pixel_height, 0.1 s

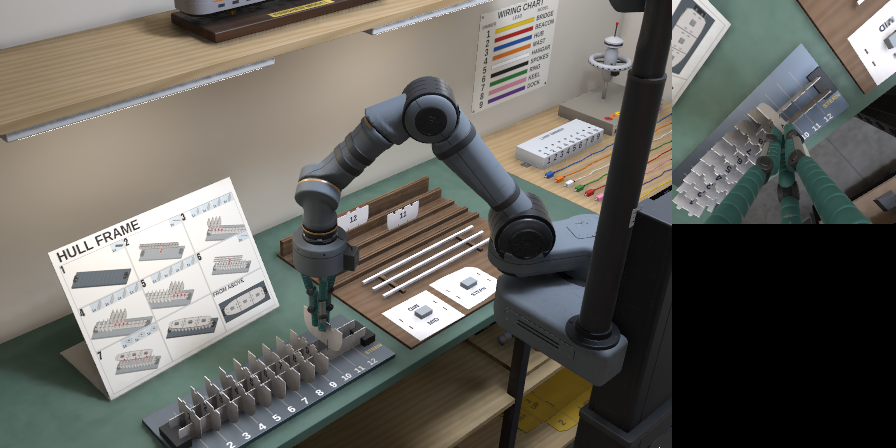R -22 1018 1288, 1 100 1, 76 -1 65, 5. Base. Camera 1125, 0 53 85, 100 -1 0

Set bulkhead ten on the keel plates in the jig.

R320322102500500500495 B500500500
